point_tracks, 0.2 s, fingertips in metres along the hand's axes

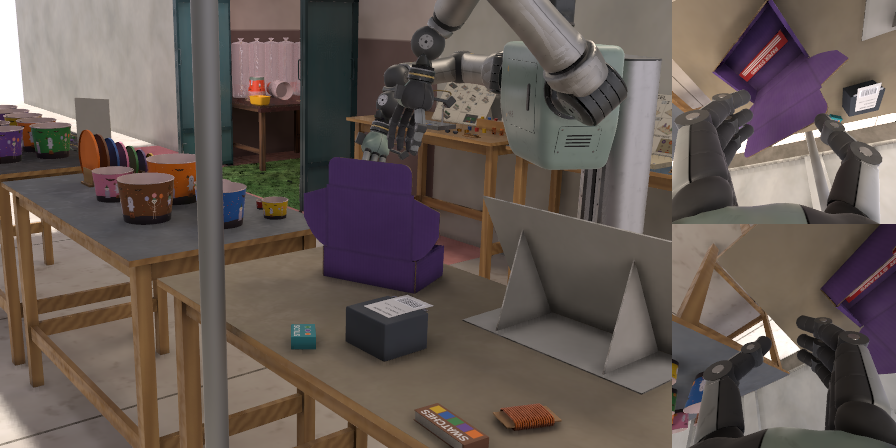R 72 -109 2202, -33 94 -6, 22 1 -97, 29, tips 0 -24 145, 23 23 147, 0 23 147, -23 23 147. L 163 -180 1840, -19 97 16, 25 21 -95, 73, tips 0 46 145, 23 -46 146, 0 -44 146, -23 -45 147. Base. Camera 625, 1 -97 -25
0: (375.6, 142.2, 2.209)
1: (359.0, 183.4, 2.226)
2: (363.6, 182.8, 2.178)
3 thumb: (0.000, -0.024, 0.145)
4 index: (0.023, 0.023, 0.147)
5 middle: (0.000, 0.023, 0.147)
6 ring: (-0.023, 0.023, 0.147)
10: (416.8, 92.6, 1.820)
11: (413.2, 147.0, 1.796)
12: (399.6, 142.4, 1.883)
13 thumb: (0.000, 0.046, 0.145)
14 index: (0.023, -0.046, 0.146)
15 middle: (0.000, -0.044, 0.146)
16 ring: (-0.023, -0.045, 0.147)
base: (0.000, 0.000, 0.000)

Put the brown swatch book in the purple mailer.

0: (375.5, 142.3, 2.209)
1: (359.0, 183.5, 2.225)
2: (363.5, 182.9, 2.177)
4 index: (0.023, 0.024, 0.146)
5 middle: (0.000, 0.023, 0.146)
6 ring: (-0.023, 0.023, 0.146)
10: (418.9, 86.5, 1.754)
11: (418.2, 143.3, 1.731)
12: (394.4, 137.3, 1.809)
